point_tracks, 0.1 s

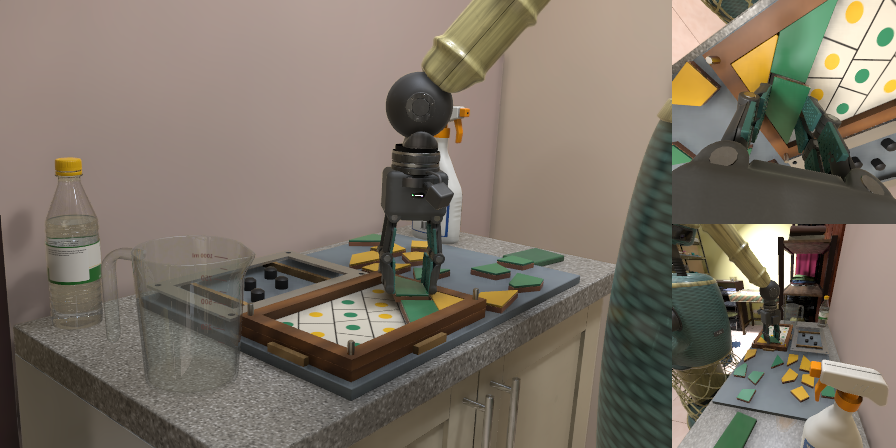R 100 72 936, -3 98 21, -100 -2 -6, 43. Camera 339, 3 -97 -23
0: (413.1, 189.1, 0.910)
1: (430.7, 276.0, 0.937)
2: (385.1, 275.2, 0.934)

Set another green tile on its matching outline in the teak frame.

0: (415.3, 189.4, 0.909)
1: (430.0, 276.3, 0.936)
2: (390.1, 275.6, 0.933)
